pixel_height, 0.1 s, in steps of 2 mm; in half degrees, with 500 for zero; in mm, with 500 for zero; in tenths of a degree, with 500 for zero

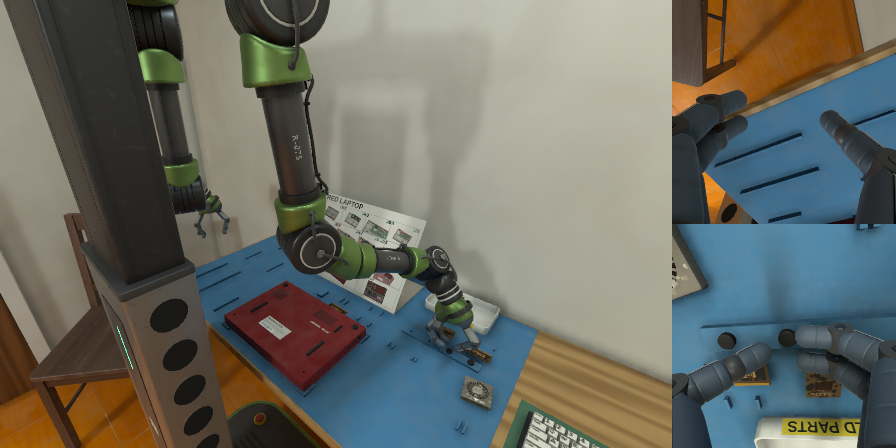R 295 628 610, 6 100 -5, -74 8 67, 18, tips 0 -18 130, 12 17 130, -12 16 131. L -489 545 1131, -1 100 0, 95 0 31, 61, tips 0 39 146, 12 -38 147, -12 -38 147. Base. Camera 652, 0 41 91, 100 0 0

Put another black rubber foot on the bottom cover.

R449348008499499500499t500500500i500500500m500500500 L213231053500500500499t500500500i500500500m500500500
